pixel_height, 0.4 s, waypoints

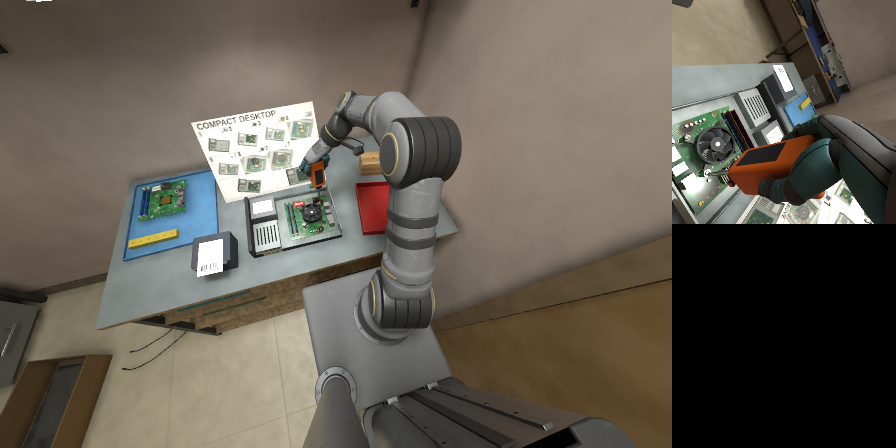R -62 522 501, -7 98 20, -90 3 -44, 36, tips 13 14 104, 18 63 105, 4 63 105. Base. Camera 744, 0 86 50, 100 0 0

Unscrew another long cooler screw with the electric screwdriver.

R315168227500500500485t502528492i499483496m501490498 B500500500
